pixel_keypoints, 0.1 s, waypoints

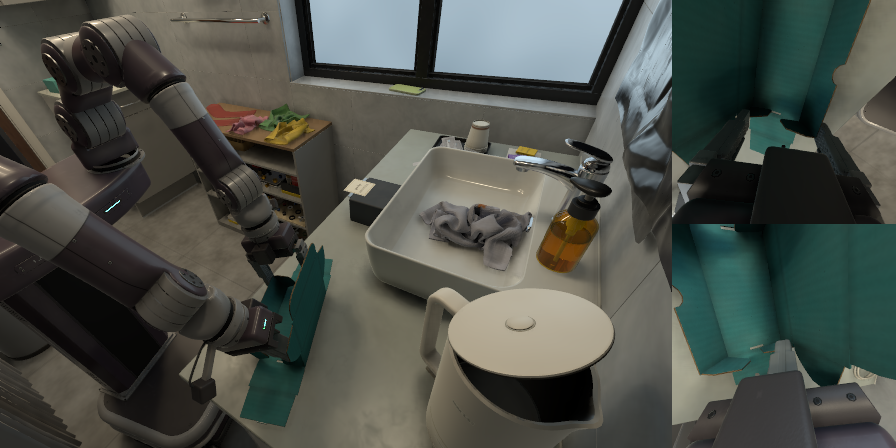R -80 216 537, 56 55 62, 82 -32 -47, 0. L -98 111 672, 32 78 53, -93 14 35, 94. Base. Camera 559, -7 -76 -64

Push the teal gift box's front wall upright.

R401655512448692513459689509 L433516503435583501479577506 B500500500
